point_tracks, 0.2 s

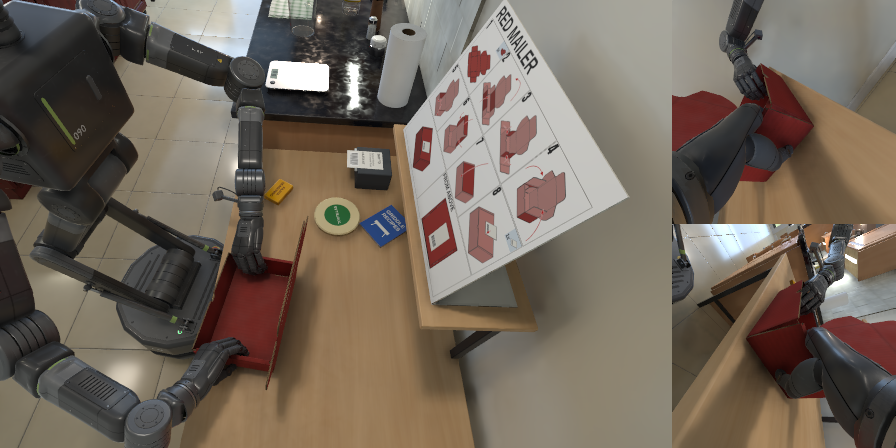R -231 312 764, 44 35 83, 3 -93 38, 8, tips 16 40 121, 21 62 124, 4 62 123, -12 62 121, -28 65 110. L -217 111 908, 21 75 63, 27 -66 70, 4, tips 16 -41 123, 21 -60 125, 5 -59 125, -13 -58 122, -28 -59 109. Base. Camera 1647, 7 -56 -82
0: (189.6, 361.0, 0.665)
1: (231.2, 368.4, 0.759)
2: (233.0, 355.2, 0.769)
3: (0.016, 0.040, 0.121)
4: (0.021, 0.062, 0.124)
5: (0.004, 0.062, 0.123)
6: (-0.012, 0.062, 0.121)
7: (-0.028, 0.065, 0.110)
10: (236.2, 231.6, 0.832)
11: (255.6, 261.3, 0.916)
12: (251.8, 267.9, 0.899)
13: (0.016, -0.041, 0.123)
14: (0.021, -0.060, 0.125)
15: (0.005, -0.059, 0.125)
16: (-0.013, -0.058, 0.122)
17: (-0.028, -0.059, 0.109)
base: (0.000, 0.000, 0.000)

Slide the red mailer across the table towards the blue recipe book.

0: (189.8, 363.3, 0.667)
1: (231.7, 367.0, 0.763)
2: (232.8, 357.5, 0.770)
3: (0.020, 0.061, 0.111)
4: (0.020, 0.049, 0.119)
5: (0.004, 0.056, 0.121)
6: (-0.012, 0.060, 0.120)
10: (236.1, 231.2, 0.834)
11: (254.8, 262.4, 0.914)
12: (251.5, 267.8, 0.900)
13: (0.017, -0.066, 0.110)
14: (0.020, -0.049, 0.121)
15: (0.005, -0.054, 0.122)
16: (-0.012, -0.053, 0.120)
17: (-0.027, -0.057, 0.109)
base: (0.041, 0.009, -0.057)
